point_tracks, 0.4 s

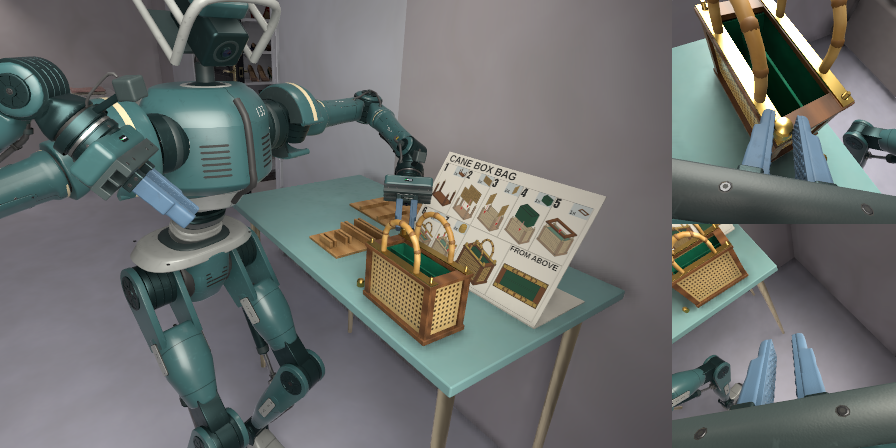R -190 -15 535, 68 64 36, 12 39 -91, 17. L 156 2 961, -15 88 -46, -98 -9 15, 18. Base. Camera 1321, 2 -92 -40
0: (99.6, 144.1, 0.492)
1: (186.6, 206.1, 0.552)
2: (180.5, 216.7, 0.519)
10: (407.6, 180.0, 1.017)
11: (395.4, 223.4, 0.964)
12: (412.5, 224.8, 0.958)
base: (0.000, 0.000, 0.000)

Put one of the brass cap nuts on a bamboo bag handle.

0: (99.4, 143.8, 0.492)
1: (186.4, 205.9, 0.552)
2: (180.4, 216.4, 0.518)
10: (407.6, 180.0, 1.016)
11: (392.1, 223.1, 0.965)
12: (415.9, 225.1, 0.957)
